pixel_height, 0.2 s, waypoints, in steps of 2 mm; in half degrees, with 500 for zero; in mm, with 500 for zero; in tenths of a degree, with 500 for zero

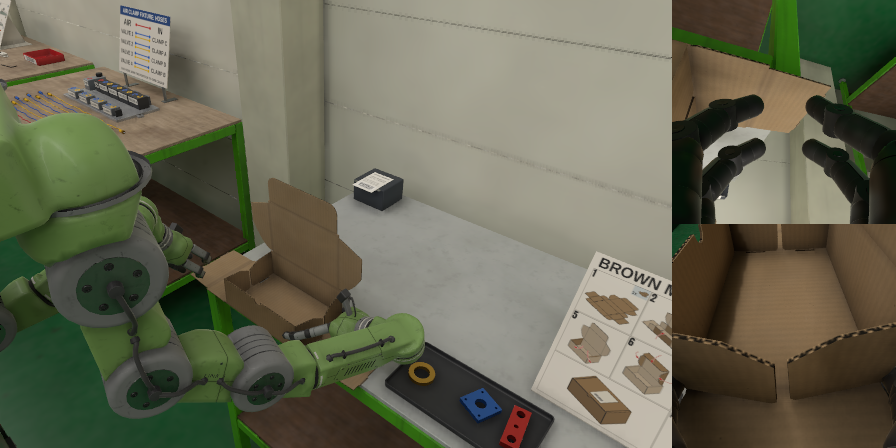R -41 788 814, -67 42 61, 67 0 74, 126, tips 19 -84 138, 18 82 139, -18 81 141, -18 -84 140. L -341 729 948, 21 83 51, -92 -1 39, 29, tips 19 23 147, 18 -22 146, -18 -22 146, -18 23 147. Base. Camera 1614, 0 54 84, 100 0 0

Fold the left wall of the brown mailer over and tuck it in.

R315321413500500500500t500512505i500480507m500444507r500559509 L181275425518488494499t500500500i500500500m500500500r500499499 B500500500
